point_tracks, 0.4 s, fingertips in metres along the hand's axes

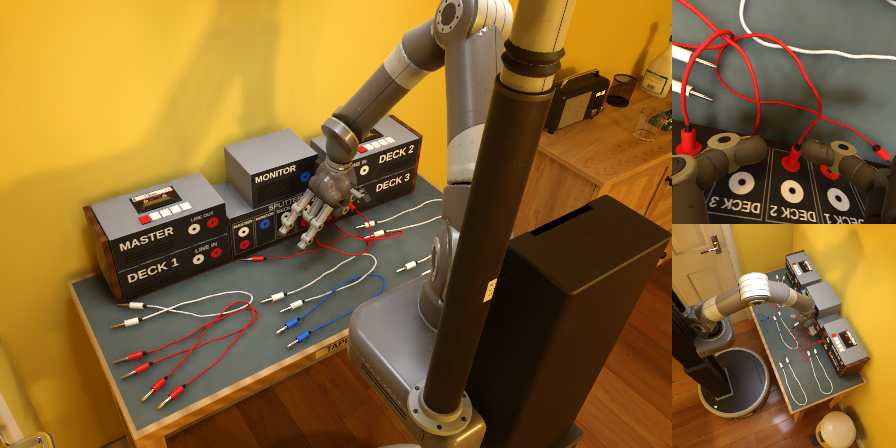R -22 -9 1464, -15 70 70, -70 42 -58, 31, tips 0 -28 158, 30 121 161, 0 26 160, -30 124 157. Camera 996, 4 -78 -63
0: (333.3, 183.4, 1.381)
1: (333.3, 215.2, 1.479)
2: (318.8, 223.9, 1.449)
3 thumb: (0.000, -0.028, 0.158)
4 index: (0.030, 0.121, 0.161)
5 middle: (0.000, 0.026, 0.160)
6 ring: (-0.030, 0.124, 0.157)

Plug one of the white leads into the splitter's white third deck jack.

0: (366.1, 173.3, 1.411)
1: (362.4, 207.6, 1.504)
2: (355.6, 218.4, 1.465)
4 index: (0.030, 0.123, 0.158)
